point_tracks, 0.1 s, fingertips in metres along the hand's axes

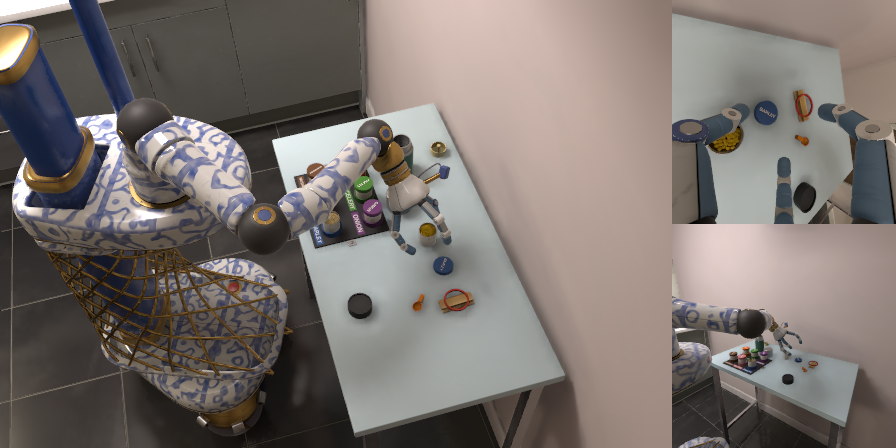R 207 29 1597, 50 83 25, -45 49 -75, 87, tips 0 -52 146, 44 26 146, -44 26 146. Camera 2139, -6 -59 -80
0: (404.6, 189.5, 1.567)
1: (440.0, 224.1, 1.637)
2: (422.5, 249.4, 1.557)
3 thumb: (0.000, -0.052, 0.146)
4 index: (0.044, 0.026, 0.146)
5 middle: (-0.044, 0.026, 0.146)

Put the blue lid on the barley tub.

0: (419.9, 199.9, 1.581)
1: (452.9, 238.9, 1.643)
2: (429.5, 261.1, 1.568)
4 index: (0.045, 0.025, 0.147)
5 middle: (-0.045, 0.026, 0.146)
